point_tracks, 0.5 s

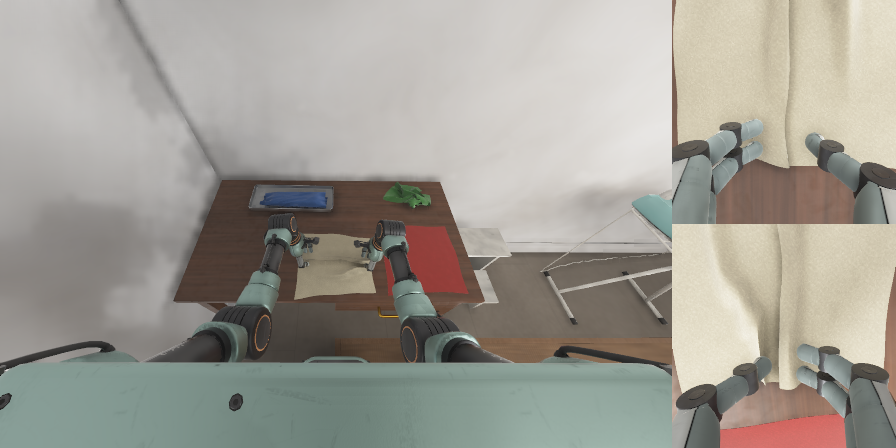R 119 141 873, -19 50 84, 6 -85 52, 23, tips 0 -20 145, 12 20 146, -12 19 146. L -113 128 876, 21 53 82, -4 85 -53, 39, tips 0 29 145, 12 -27 146, -12 -28 147. Base. Head 0 55. Camera 1630, 2 -57 -82
0: (376.2, 246.3, 0.772)
1: (365.6, 264.3, 0.862)
2: (365.5, 254.1, 0.884)
3: (0.000, -0.020, 0.145)
4: (0.012, 0.020, 0.146)
5: (-0.012, 0.019, 0.146)
10: (295.2, 241.5, 0.777)
11: (305.2, 262.7, 0.860)
12: (306.8, 248.8, 0.891)
13: (0.000, 0.029, 0.145)
14: (0.012, -0.027, 0.146)
15: (-0.012, -0.028, 0.147)
base: (0.000, 0.000, 0.000)
head: (0.001, 0.959)

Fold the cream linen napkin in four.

0: (376.4, 247.8, 0.772)
1: (365.5, 265.5, 0.862)
2: (365.4, 254.5, 0.885)
3: (0.000, -0.022, 0.145)
4: (0.012, 0.021, 0.146)
5: (-0.012, 0.021, 0.147)
10: (294.9, 244.0, 0.776)
11: (305.3, 264.7, 0.859)
12: (306.8, 250.3, 0.891)
14: (0.012, -0.028, 0.146)
15: (-0.012, -0.029, 0.147)
head: (0.002, 0.959)
